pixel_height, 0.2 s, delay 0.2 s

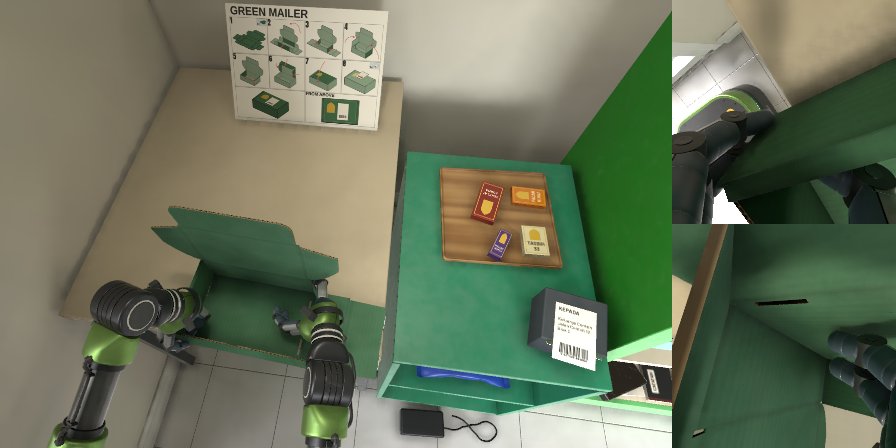R -121 825 286, -56 55 62, -60 26 -76, 76, tips 0 -52 145, 12 40 145, -12 42 146. L -341 831 208, -16 98 -14, 71 22 67, 0, tips 0 2 138, 12 -15 144, -12 -14 144. Base. Camera 859, -3 87 49, 100 4 0

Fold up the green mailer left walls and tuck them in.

R294299015501499495499t500504501i500503501m500500500 L190337009495500504500t500487494i500516493m500517492 B500500500
